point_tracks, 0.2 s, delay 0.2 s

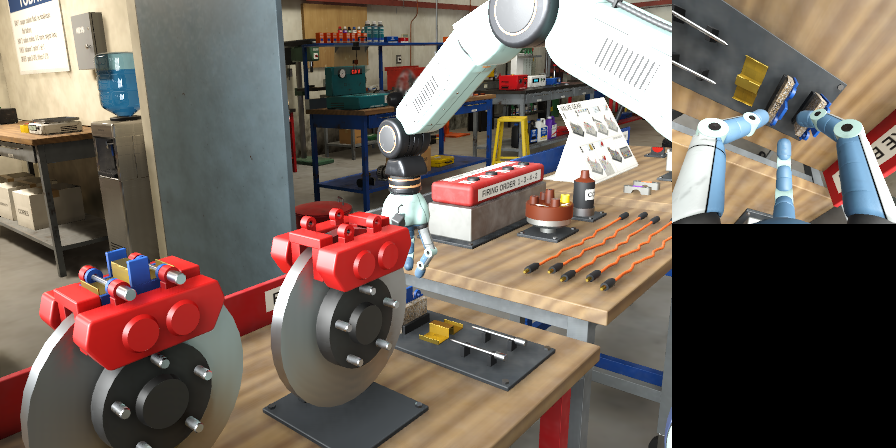R 137 84 1118, 5 97 25, -71 -14 69, 36, tips 0 -28 146, 22 13 146, -22 13 146. Base. Camera 1226, -5 -96 -26
0: (404.4, 206.2, 1.088)
1: (417.7, 269.6, 1.099)
2: (394.5, 264.1, 1.137)
3: (0.000, -0.028, 0.146)
4: (0.022, 0.013, 0.146)
5: (-0.022, 0.013, 0.146)
base: (0.000, 0.000, 0.000)

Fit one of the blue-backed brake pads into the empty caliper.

0: (404.4, 207.6, 1.089)
1: (418.6, 271.2, 1.098)
2: (393.8, 265.2, 1.140)
3: (0.000, -0.028, 0.147)
4: (0.024, 0.014, 0.147)
5: (-0.024, 0.014, 0.147)
